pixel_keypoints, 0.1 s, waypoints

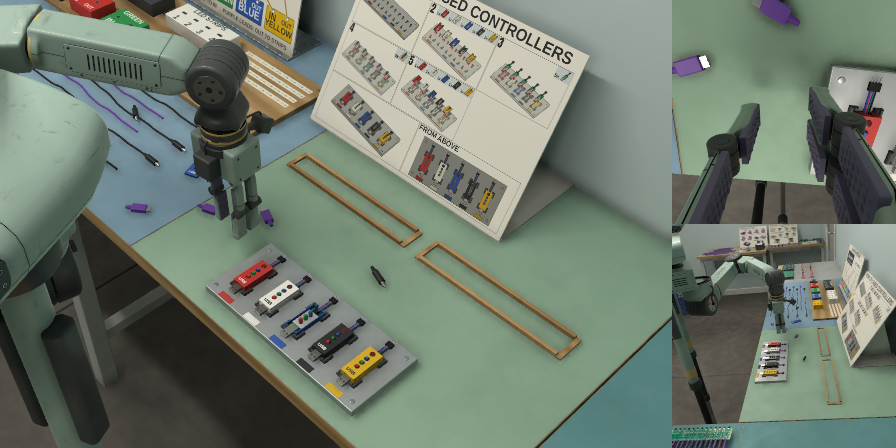R -149 -14 1372, 1 72 69, 76 45 -47, 36. Base. Camera 1006, 0 -72 -69

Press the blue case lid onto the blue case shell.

R371330551365413547392435549 B500500500
